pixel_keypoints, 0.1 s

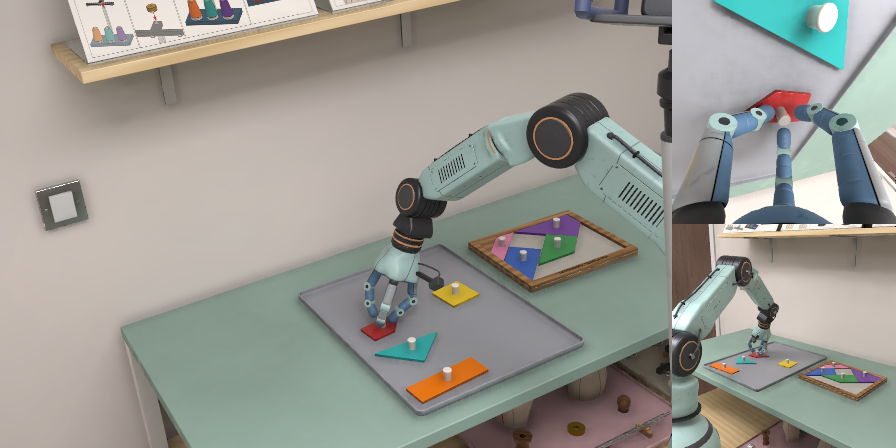R 92 179 1712, -27 91 32, -91 -13 -40, 26, tips 0 -21 147, 19 11 147, -18 10 147. Base. Camera 965, -9 -89 -45

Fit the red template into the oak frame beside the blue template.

R563555501554638499538635502t500506500i495497500m506497500
